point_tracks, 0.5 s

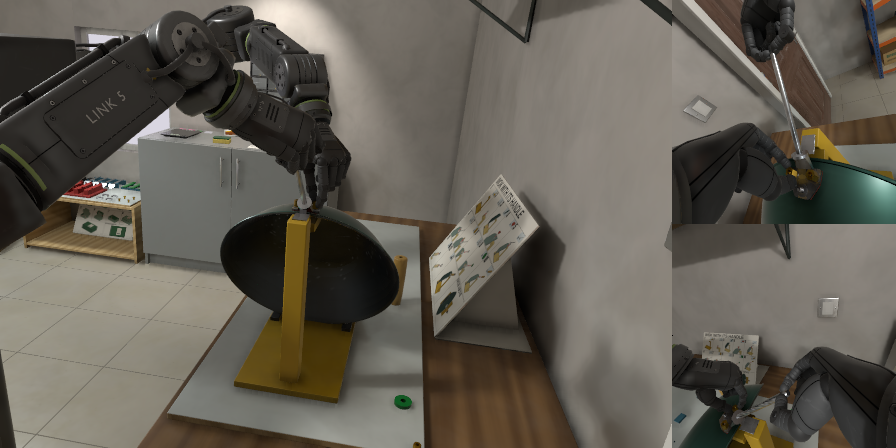R -52 -86 638, 6 43 90, 98 14 -13, 0, tips 14 30 90, 15 46 92, 5 37 56, -8 35 50, -18 34 45. L -31 -38 773, -8 94 33, -53 -32 79, 2, tips 11 -30 104, 14 -52 105, 5 -38 53, -8 -35 47, -18 -35 42. Base. Camera 538, 8 -94 -33
0: (279.6, 94.1, 0.529)
1: (286.6, 155.1, 0.639)
2: (301.8, 157.0, 0.636)
3: (0.014, 0.030, 0.090)
4: (0.015, 0.046, 0.092)
5: (0.005, 0.037, 0.056)
6: (-0.008, 0.035, 0.050)
7: (-0.018, 0.034, 0.045)
10: (320.8, 120.1, 0.733)
11: (311.6, 196.3, 0.782)
12: (318.5, 200.2, 0.764)
13: (0.011, -0.030, 0.104)
14: (0.014, -0.052, 0.105)
15: (0.005, -0.038, 0.053)
16: (-0.008, -0.035, 0.047)
17: (-0.018, -0.035, 0.042)
base: (0.000, 0.000, 0.000)

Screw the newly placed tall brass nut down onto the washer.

0: (279.3, 94.4, 0.529)
1: (286.1, 155.3, 0.639)
2: (301.7, 157.3, 0.636)
3: (0.014, 0.034, 0.089)
4: (0.016, 0.043, 0.091)
10: (320.4, 119.6, 0.733)
11: (308.0, 197.0, 0.774)
12: (321.4, 198.5, 0.772)
13: (0.011, -0.031, 0.104)
14: (0.014, -0.051, 0.105)
16: (-0.009, -0.035, 0.047)
